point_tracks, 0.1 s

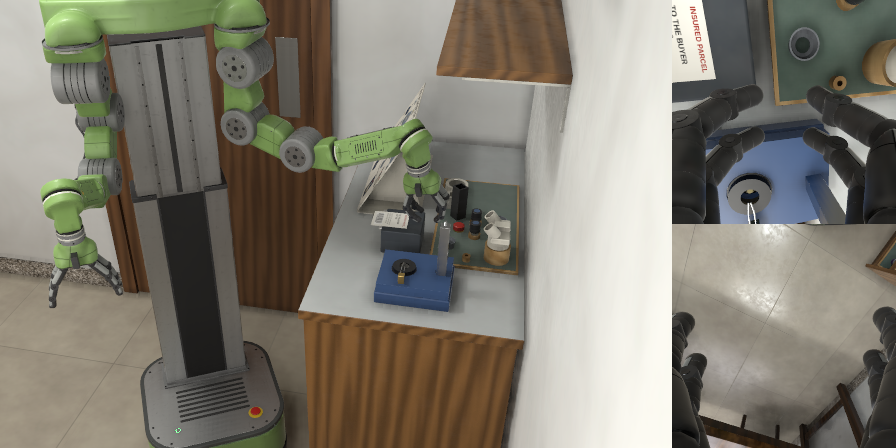R -583 158 1670, 1 84 54, 95 -17 24, 126, tips 18 -74 147, 18 74 147, -18 74 147, -18 -74 147. L 244 -28 1893, 24 71 66, 94 1 -35, 31, tips 19 24 147, 18 -23 147, -18 -23 146, -18 24 147. Base. Camera 1155, -1 -84 -54
0: (74.1, 248.7, 1.605)
1: (51.9, 297.1, 1.652)
2: (117.1, 285.0, 1.688)
3: (0.018, -0.074, 0.147)
4: (0.018, 0.074, 0.147)
5: (-0.018, 0.074, 0.147)
6: (-0.018, -0.074, 0.147)
10: (420.2, 178.1, 1.813)
11: (436.9, 212.3, 1.884)
12: (418.0, 212.3, 1.902)
13: (0.019, 0.024, 0.147)
14: (0.018, -0.023, 0.147)
15: (-0.018, -0.023, 0.146)
16: (-0.018, 0.024, 0.147)
base: (0.000, 0.000, 0.000)

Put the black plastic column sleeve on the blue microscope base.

0: (74.2, 248.7, 1.605)
1: (51.9, 297.0, 1.652)
2: (117.1, 284.9, 1.688)
10: (432.3, 166.1, 1.857)
11: (445.6, 202.2, 1.925)
12: (426.8, 201.5, 1.941)
14: (0.018, -0.023, 0.146)
15: (-0.018, -0.023, 0.147)
